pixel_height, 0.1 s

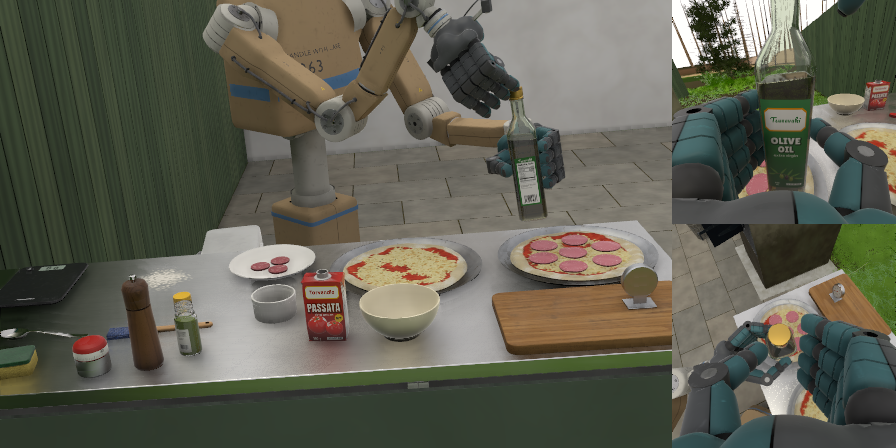R 312 375 1772, 61 74 -29, -47 4 -88, 42, tips 0 -36 180, 43 32 183, 14 32 183, -14 32 183, -43 32 183. L 367 547 1771, -14 0 -99, -98 12 13, 55, tips 0 45 180, 43 -36 183, 14 -36 183, -14 -36 183, -43 -36 183. Camera 741, -3 34 94, 100 10 0

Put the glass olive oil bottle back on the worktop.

R507096352500499500492t500505500i500496500m500496500r500496500l500496500 L527164196500500500485t500472494i500512497m500512497r500512497l500517494
